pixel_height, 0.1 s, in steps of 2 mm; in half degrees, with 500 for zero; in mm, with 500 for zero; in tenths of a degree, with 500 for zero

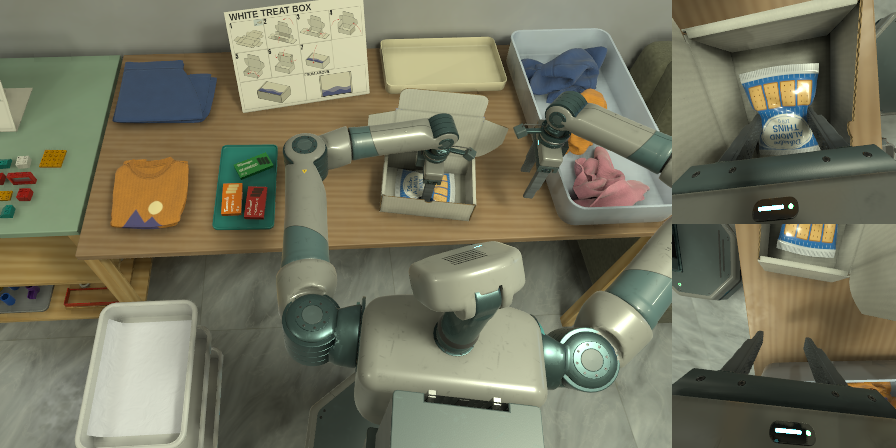R 522 1095 825, -1 100 0, 12 0 99, 76. L 271 1198 877, 1 100 8, -11 9 -99, 79. Base. Camera 1981, 1 85 53, 100 -1 0

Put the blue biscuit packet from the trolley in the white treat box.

R527180443500500500500 L425186392500500500529 B500500500
